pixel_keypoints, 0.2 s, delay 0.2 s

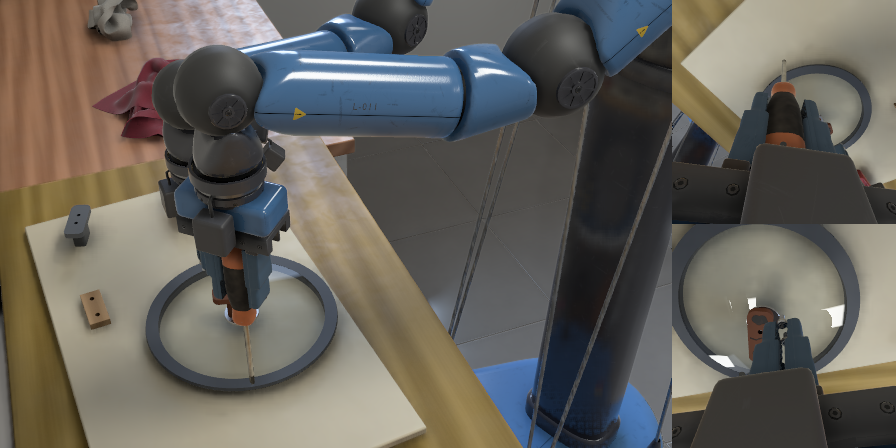R -155 36 1067, 2 79 62, -38 -56 73, 8. L -95 62 862, 1 78 62, -92 -23 31, 29. Base. Camera 801, -1 -78 -62

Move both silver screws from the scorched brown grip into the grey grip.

R326404522344528524335514518 L394447500388583498423599501
